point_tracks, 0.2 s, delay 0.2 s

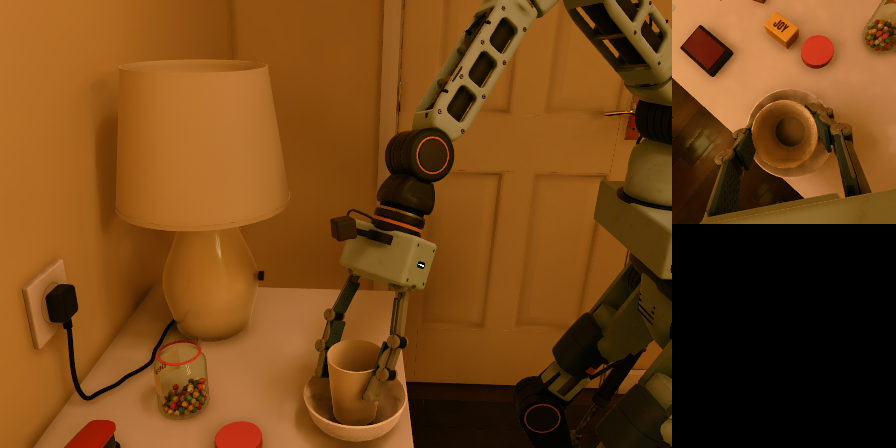R 18 183 691, -30 95 -3, -77 -23 59, 66. Camera 1296, 1 -93 -35
0: (379.0, 278.5, 0.694)
1: (378.2, 386.0, 0.666)
2: (323.2, 359.1, 0.717)

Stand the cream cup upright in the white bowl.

0: (378.8, 286.5, 0.698)
1: (374.6, 392.1, 0.673)
2: (326.1, 367.8, 0.718)
